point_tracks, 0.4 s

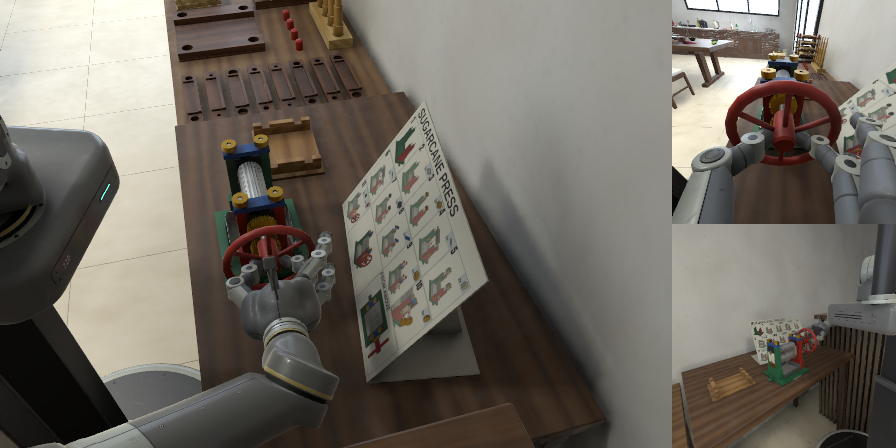R -105 69 890, -21 -45 87, 98 -17 15, 25, tips 0 -25 175, 30 95 177, 0 23 178, -30 95 176. Base. Camera 845, 0 -69 -73
0: (279.4, 309.0, 0.786)
1: (257.1, 268.0, 0.887)
2: (284.2, 263.2, 0.893)
3: (0.000, -0.025, 0.175)
4: (0.030, 0.095, 0.177)
5: (0.000, 0.023, 0.178)
6: (-0.030, 0.095, 0.176)
base: (0.000, 0.000, 0.000)

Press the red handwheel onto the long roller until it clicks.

0: (276.5, 295.1, 0.801)
1: (259.2, 255.5, 0.903)
2: (277.3, 252.4, 0.908)
3: (0.000, 0.003, 0.163)
4: (0.030, 0.095, 0.176)
5: (0.000, -0.019, 0.156)
